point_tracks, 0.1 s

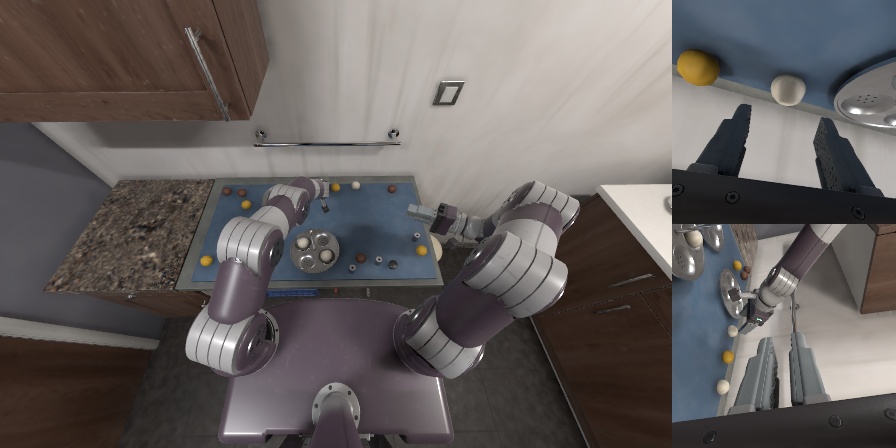R 239 -41 714, -92 -29 27, -7 -55 -83, 16. L -93 -162 1013, -15 -17 97, -97 20 -12, 59. Base. Head 0 57. Camera 1732, 0 -54 -84
0: (449.8, 221.1, 0.681)
1: (408.9, 213.5, 0.729)
2: (411.2, 206.8, 0.699)
10: (316.5, 187.7, 0.896)
11: (305.9, 188.7, 1.009)
12: (323.0, 185.5, 1.018)
base: (0.000, 0.000, 0.000)
head: (0.002, 1.002)

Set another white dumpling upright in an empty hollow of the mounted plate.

10: (314.5, 186.0, 0.906)
11: (304.6, 186.5, 1.019)
12: (321.6, 183.6, 1.027)
head: (0.005, 1.002)
